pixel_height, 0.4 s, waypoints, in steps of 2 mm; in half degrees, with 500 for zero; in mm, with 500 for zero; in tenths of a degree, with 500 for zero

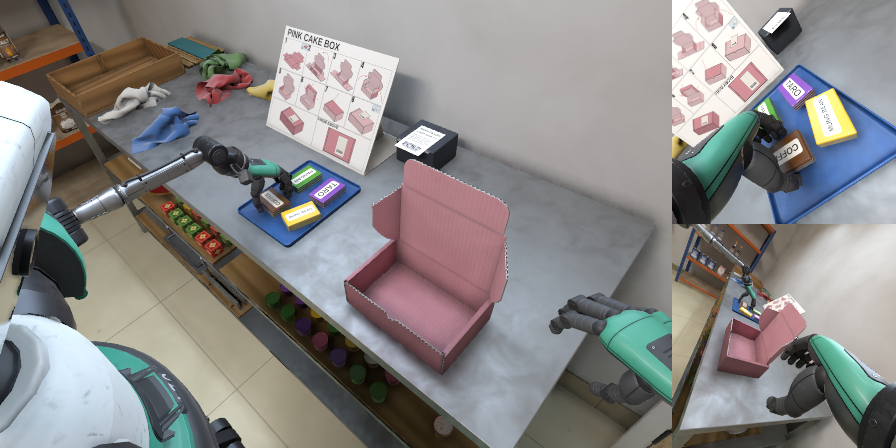R 244 495 241, -16 90 40, -34 -43 84, 62, tips 15 8 124, 21 85 125, 4 86 126, -12 86 121, -28 88 110. L -226 683 783, -1 100 -1, -77 -1 -64, 68, tips 15 -6 125, 21 -88 126, 4 -88 125, -12 -89 121, -28 -91 109. Base. Camera 1510, -7 71 70, 99 10 0

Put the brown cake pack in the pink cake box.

R579355507499500500501t500500500i500500500m500500500r500500500l500499500 L273199413500499500485t500491500i500509500m500510500r500511500l500511501 B500500500
